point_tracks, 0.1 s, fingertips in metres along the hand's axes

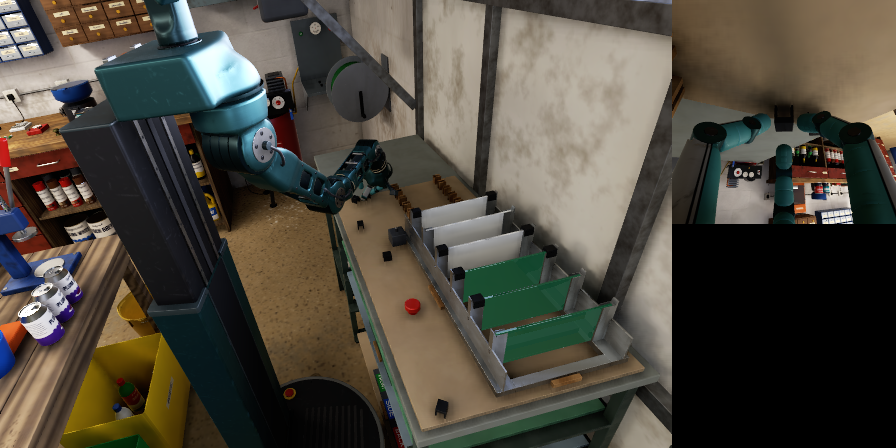R 107 -117 1417, -25 46 86, -96 0 -27, 33, tips 0 -25 153, 21 12 152, -21 12 152. Base. Camera 766, -14 -81 -57
0: (376.3, 171.2, 1.314)
1: (371.9, 190.5, 1.424)
2: (358.0, 190.1, 1.410)
3 thumb: (0.000, -0.025, 0.153)
4 index: (0.021, 0.012, 0.152)
5 middle: (-0.021, 0.012, 0.152)
base: (0.000, 0.000, 0.000)

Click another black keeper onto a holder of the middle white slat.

0: (376.4, 172.6, 1.317)
1: (370.5, 191.6, 1.425)
2: (359.8, 191.3, 1.414)
3 thumb: (0.000, -0.019, 0.153)
4 index: (0.014, 0.008, 0.152)
5 middle: (-0.014, 0.008, 0.152)
